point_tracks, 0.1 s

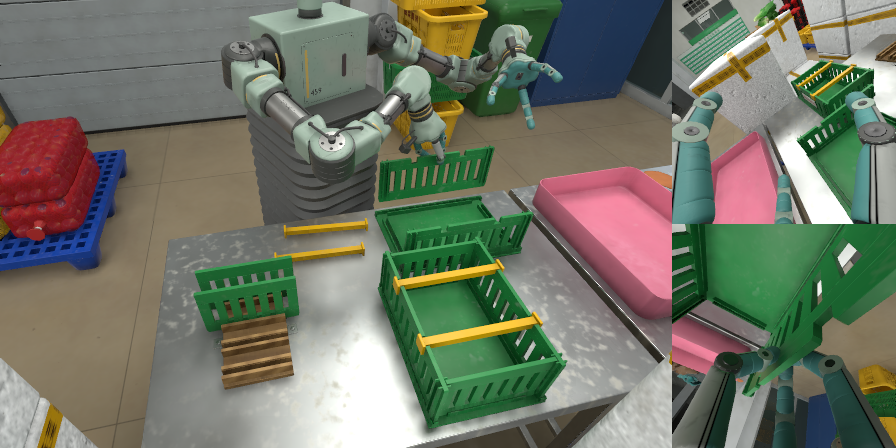R 280 -181 1092, 43 62 66, -21 -64 74, 1, tips 0 -13 145, 6 5 144, -4 5 145. L 454 -293 953, -7 85 -52, -100 -5 4, 142, tips 0 82 147, 71 -41 147, -71 -41 147. Base. Camera 776, -1 -75 -67
0: (424.4, 123.0, 1.013)
1: (438.5, 159.2, 1.084)
2: (435.3, 155.2, 1.100)
3: (0.000, -0.013, 0.145)
4: (0.006, 0.005, 0.144)
5: (-0.004, 0.005, 0.145)
10: (516.0, 68.2, 1.015)
11: (490.3, 99.4, 0.956)
12: (559.2, 102.1, 0.949)
13: (0.000, 0.082, 0.147)
14: (0.071, -0.041, 0.147)
15: (-0.071, -0.041, 0.147)
base: (0.000, 0.000, 0.000)

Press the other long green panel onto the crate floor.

0: (423.2, 133.5, 1.037)
1: (440.2, 172.1, 1.093)
2: (431.4, 160.2, 1.139)
3: (0.000, 0.019, 0.122)
4: (-0.028, -0.016, 0.108)
5: (0.031, -0.018, 0.105)
10: (515.8, 68.2, 1.015)
11: (490.1, 99.4, 0.955)
12: (559.0, 102.1, 0.949)
